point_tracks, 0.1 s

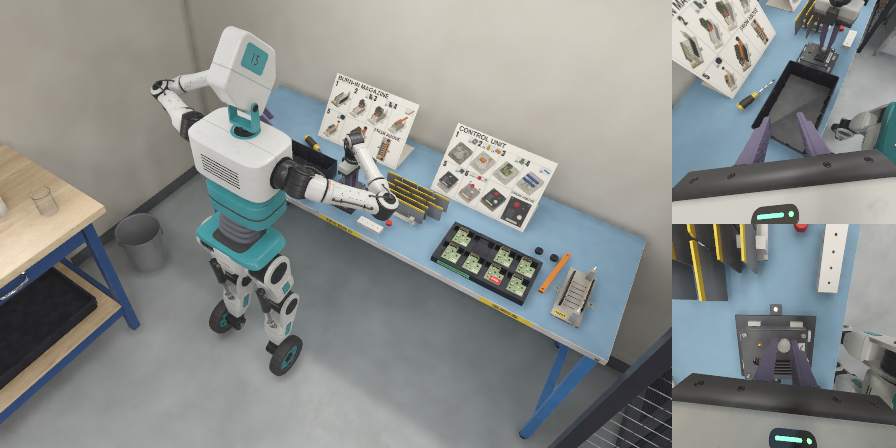R 61 -139 2077, -4 67 74, -66 54 -53, 22. L -271 -423 2060, 54 56 62, 0 74 -67, 48. Base. Camera 1505, 4 -67 -74
0: (351.6, 167.4, 1.989)
1: (353.0, 186.8, 2.088)
2: (346.5, 191.9, 2.066)
10: (249.6, 98.5, 1.985)
11: (268.0, 124.6, 2.037)
12: (269.4, 114.6, 2.082)
base: (0.000, 0.000, 0.000)

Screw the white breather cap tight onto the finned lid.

0: (351.6, 167.4, 1.989)
1: (354.1, 185.9, 2.092)
2: (345.3, 192.8, 2.062)
